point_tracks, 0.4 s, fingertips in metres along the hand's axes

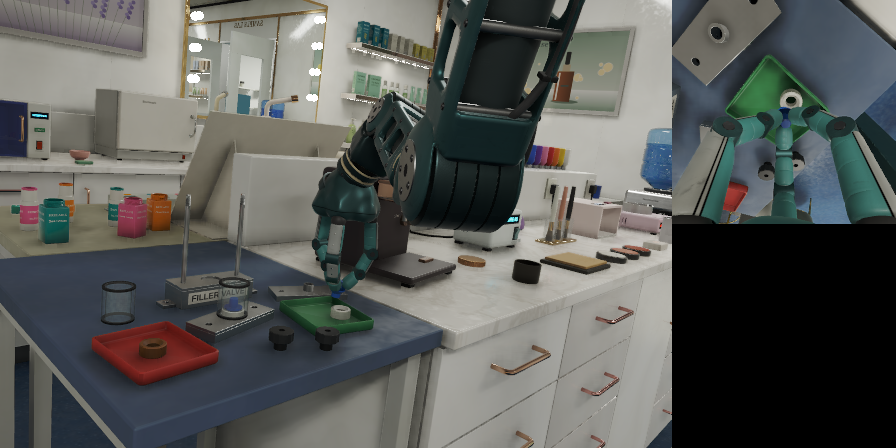R 3 80 791, -12 98 18, 70 21 -68, 9, tips 0 -11 152, 12 7 154, -11 6 153. Camera 1160, 11 -98 -18
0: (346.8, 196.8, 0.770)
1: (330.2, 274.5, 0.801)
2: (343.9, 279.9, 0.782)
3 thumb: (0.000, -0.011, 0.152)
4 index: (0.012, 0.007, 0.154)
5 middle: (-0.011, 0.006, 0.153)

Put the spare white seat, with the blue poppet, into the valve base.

0: (350.9, 203.5, 0.772)
1: (337.0, 281.5, 0.801)
2: (346.6, 285.3, 0.787)
3 thumb: (0.000, -0.001, 0.147)
4 index: (-0.003, -0.001, 0.145)
5 middle: (0.001, -0.001, 0.145)
